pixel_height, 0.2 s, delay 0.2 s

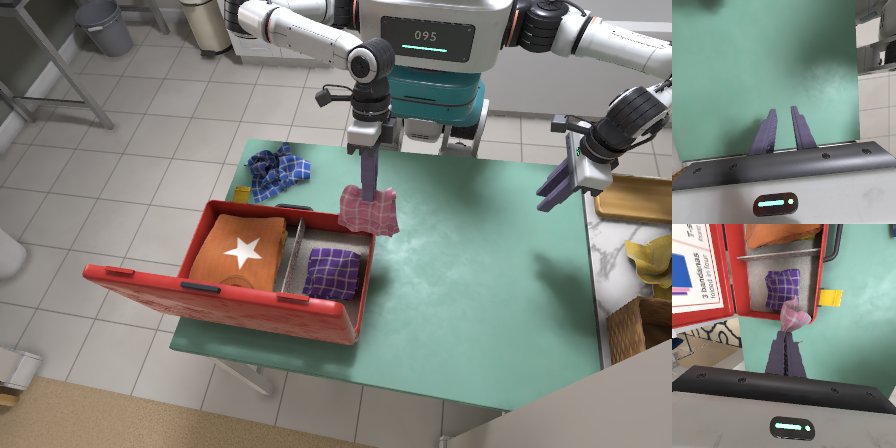R 0 702 479, -5 93 -37, 30 37 88, 3. L 364 770 488, -20 98 4, 19 0 98, 26. Base. Camera 932, -8 86 50, 100 9 0

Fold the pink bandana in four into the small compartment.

R348206227493494506499 L544198162 B500500500
